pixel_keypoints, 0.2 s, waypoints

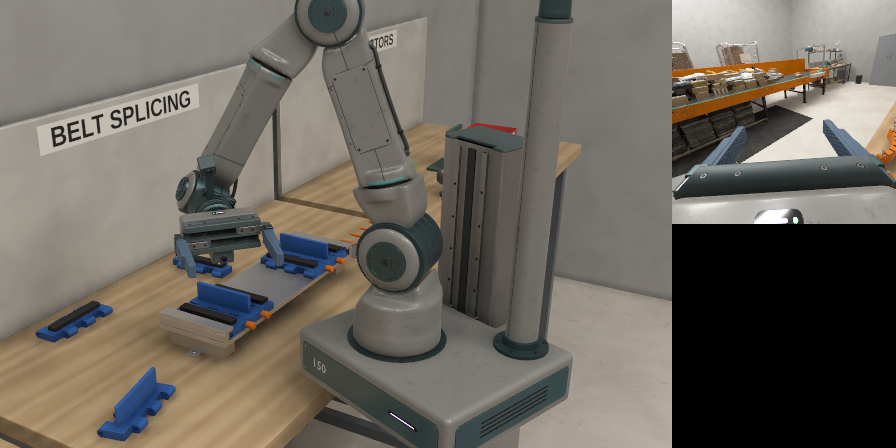R -138 51 1088, 33 43 -84, -94 12 -31, 110. Base. Camera 802, 0 -93 -36

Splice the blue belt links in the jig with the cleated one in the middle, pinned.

R370479525427529525336546532 B500500500
